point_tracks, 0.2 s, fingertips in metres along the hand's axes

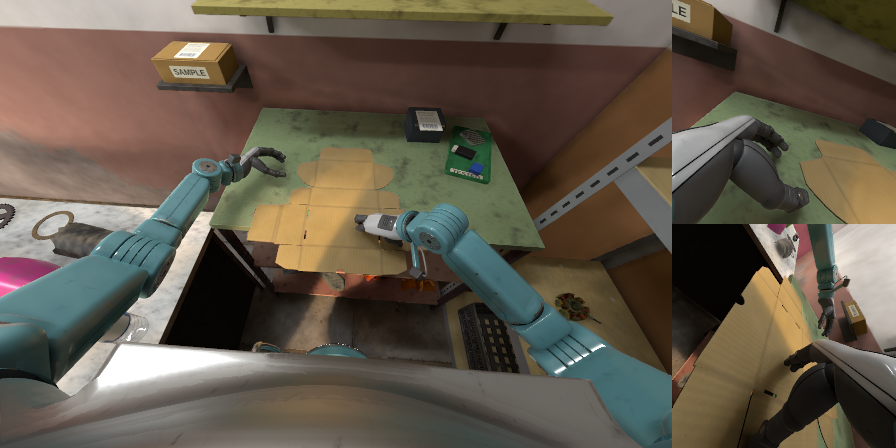R 115 29 601, 16 25 96, -89 -39 25, 96, tips 15 -12 123, 21 106 124, 4 106 125. L -175 -187 719, 85 16 50, 16 83 -53, 59, tips 15 -10 124, 21 -84 125, 4 -84 125. Base. Head 4 57. Camera 1339, 0 -54 -84
0: (379.1, 222.6, 0.487)
1: (398.3, 242.8, 0.587)
2: (358.0, 225.3, 0.616)
3 thumb: (0.015, -0.012, 0.123)
4 index: (0.021, 0.106, 0.124)
5 middle: (0.004, 0.106, 0.125)
10: (240.8, 153.0, 0.660)
11: (280.9, 173.5, 0.698)
12: (280.2, 156.4, 0.740)
13 thumb: (0.015, -0.010, 0.124)
14 index: (0.021, -0.084, 0.125)
15 middle: (0.004, -0.084, 0.125)
base: (0.000, 0.000, 0.000)
head: (0.070, 0.998)

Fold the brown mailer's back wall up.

0: (378.3, 229.2, 0.492)
1: (397.5, 244.8, 0.595)
2: (357.9, 226.8, 0.621)
10: (241.9, 153.6, 0.662)
11: (282.2, 173.1, 0.701)
12: (280.8, 156.2, 0.744)
13 thumb: (0.015, -0.009, 0.125)
14 index: (0.021, -0.085, 0.125)
